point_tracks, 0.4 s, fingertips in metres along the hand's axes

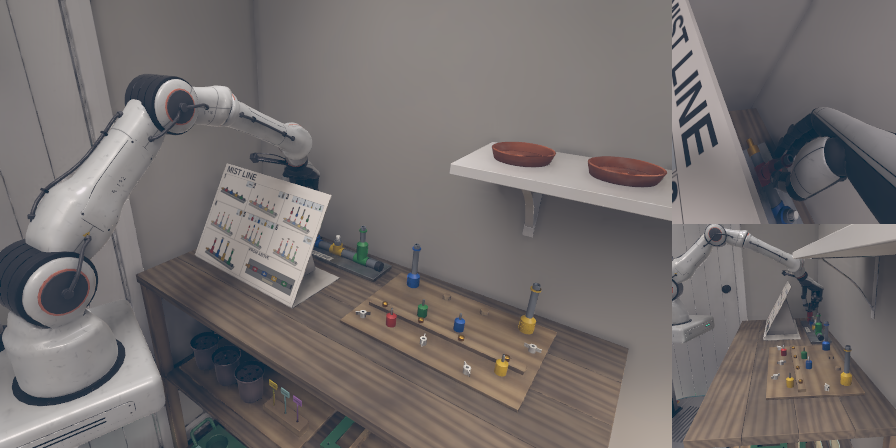R -135 -44 1359, -2 91 41, 4 -41 91, 22, tips 21 44 177, 34 88 178, 9 88 178, -14 57 94, -31 55 84. Base. Camera 639, 2 -91 -41
0: (292.4, 173.5, 1.309)
1: (292.3, 211.8, 1.339)
2: (294.0, 206.8, 1.378)
3 thumb: (0.021, 0.044, 0.177)
4 index: (0.034, 0.088, 0.178)
5 middle: (0.009, 0.088, 0.178)
6 ring: (-0.014, 0.057, 0.094)
7 little: (-0.031, 0.055, 0.084)
base: (0.000, 0.000, 0.000)

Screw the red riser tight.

0: (292.5, 173.7, 1.309)
1: (292.4, 211.3, 1.344)
2: (294.0, 207.4, 1.374)
3 thumb: (0.021, 0.049, 0.177)
4 index: (0.034, 0.085, 0.178)
5 middle: (0.009, 0.083, 0.178)
7 little: (-0.030, 0.056, 0.084)
